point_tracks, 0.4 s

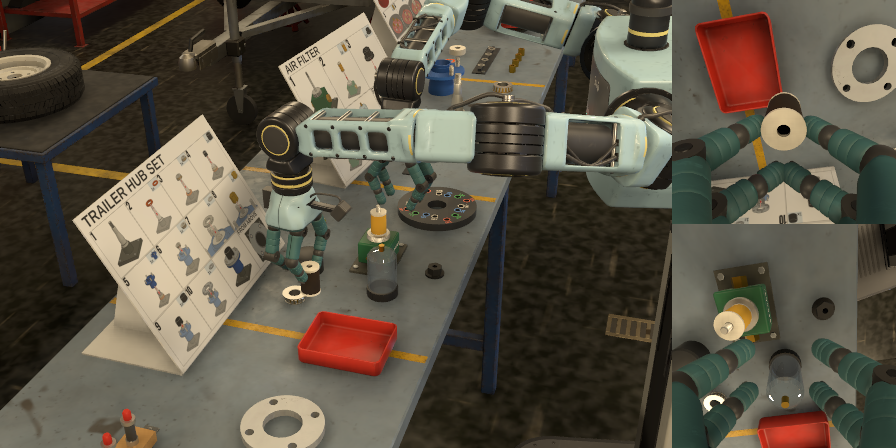R 115 -50 1581, 3 87 50, 88 21 -42, 40, tips 19 -28 131, 19 28 131, -19 28 131, -19 -28 131. L -57 63 1333, 4 87 50, -49 45 -75, 22, tips 18 19 130, 19 -20 131, -19 -5 125, -19 5 125. Base. Camera 904, -4 -87 -50
0: (399.8, 133.5, 1.521)
1: (384.5, 191.9, 1.594)
2: (414.9, 198.3, 1.568)
3: (0.019, -0.028, 0.131)
4: (0.019, 0.028, 0.131)
5: (-0.019, 0.028, 0.131)
6: (-0.019, -0.028, 0.131)
10: (292.0, 194.3, 1.274)
11: (290.1, 271.6, 1.317)
12: (304.6, 258.0, 1.349)
13: (0.018, 0.019, 0.130)
14: (0.019, -0.020, 0.131)
15: (-0.019, -0.005, 0.125)
16: (-0.019, 0.005, 0.125)
base: (0.000, 0.000, 0.000)

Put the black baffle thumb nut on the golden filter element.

0: (437.3, 169.2, 1.519)
1: (419.2, 230.5, 1.578)
2: (452.9, 228.8, 1.578)
6: (-0.019, -0.029, 0.130)
10: (291.9, 194.1, 1.274)
11: (292.5, 269.0, 1.323)
12: (301.9, 260.2, 1.344)
13: (0.018, -0.004, 0.121)
14: (0.018, 0.018, 0.107)
15: (-0.019, 0.014, 0.113)
16: (-0.019, -0.014, 0.112)
